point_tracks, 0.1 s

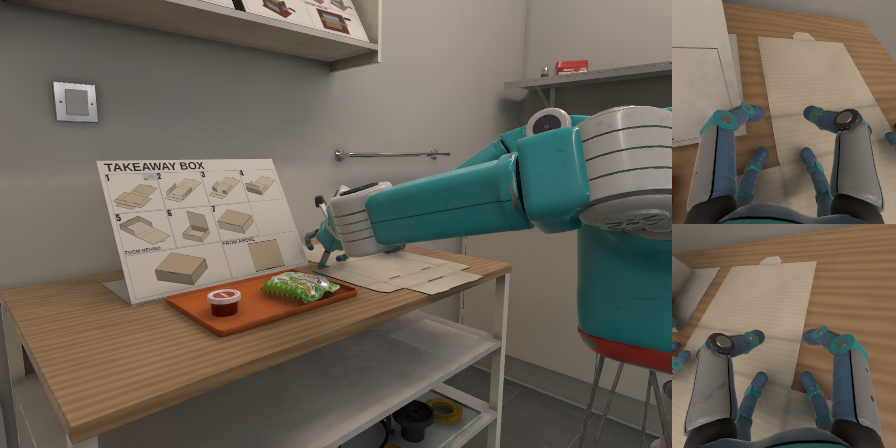R 120 48 1214, -71 57 42, 70 64 32, 60, tips 0 -37 123, 37 0 123, 0 36 123, -37 0 123. L -26 70 1089, -25 51 82, 28 -77 57, 58, tips 0 37 123, 36 0 123, 0 -35 123, -36 0 123. Base. Camera 275, 0 -99 -16
0: (411.9, 215.4, 1.164)
1: (368.5, 231.2, 1.202)
2: (387.6, 249.2, 1.227)
3: (0.000, -0.037, 0.123)
4: (0.037, 0.000, 0.123)
5: (0.000, 0.036, 0.123)
6: (-0.037, 0.000, 0.123)
10: (336.8, 227.0, 0.991)
11: (328.9, 238.8, 1.112)
12: (319.8, 264.1, 1.067)
13: (0.000, 0.037, 0.123)
14: (0.036, 0.000, 0.123)
15: (0.000, -0.035, 0.123)
16: (-0.036, 0.000, 0.123)
base: (0.000, 0.000, 0.000)

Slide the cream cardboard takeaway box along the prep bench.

0: (412.5, 215.8, 1.162)
1: (369.0, 231.6, 1.199)
2: (388.2, 249.7, 1.225)
3: (0.000, -0.037, 0.122)
5: (0.000, 0.037, 0.123)
10: (337.9, 227.9, 0.989)
11: (330.0, 239.0, 1.111)
12: (320.6, 265.7, 1.064)
13: (0.000, 0.036, 0.123)
14: (0.037, 0.000, 0.123)
15: (0.000, -0.039, 0.124)
16: (-0.037, 0.000, 0.123)
